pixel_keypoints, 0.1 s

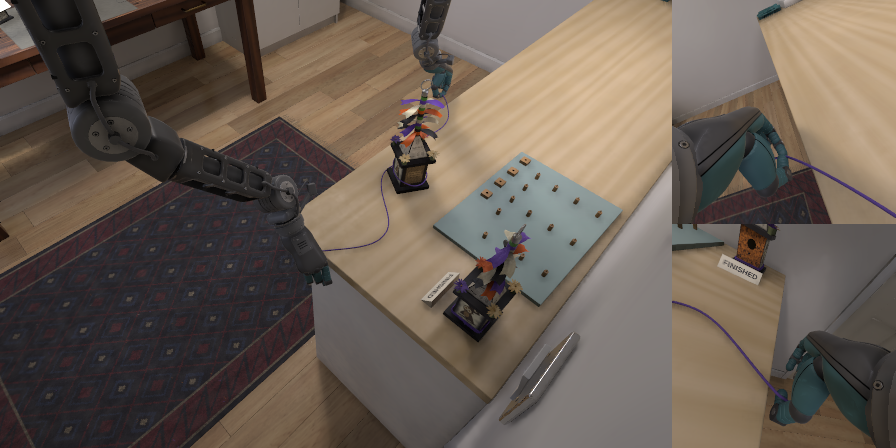R -42 113 984, 9 57 82, 51 68 -53, 19, tips 17 23 106, 17 71 108, 7 44 74, -10 40 66. L 335 -404 1356, 5 78 62, -62 52 -59, 0, tips 17 -39 105, 20 -48 107, 7 -45 63, -10 -43 56. Base. Camera 1612, 1 -62 -79

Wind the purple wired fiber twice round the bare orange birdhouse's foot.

R469525508474559505479575508t500500500i500500500m500500500r500500500 L607254500t501492496i501507496r500500500 B500500500
